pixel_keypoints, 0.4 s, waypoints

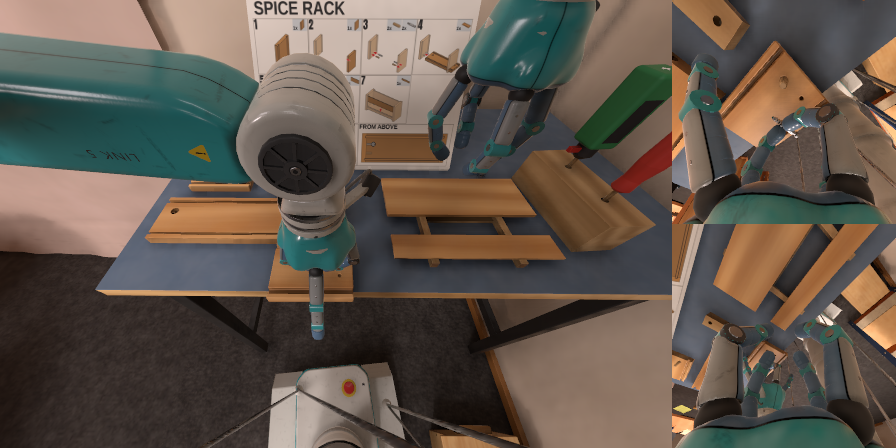R 150 -83 256, 0 62 78, -14 78 -62, 35, tips 0 -24 123, 24 0 123, 0 25 123, -25 0 123. L -22 63 319, 0 57 82, 100 0 1, 1, tips 0 7 111, 83 0 118, 0 -7 111, -83 0 118. Base. Head -5 52. Camera 331, 0 -62 -79

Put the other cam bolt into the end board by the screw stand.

R688088482622279487612307493t500500501i500500500m500500500r500500500 L466410423499525406487530407t500498499i500500500m500504498r500500500 B500500500 E499500
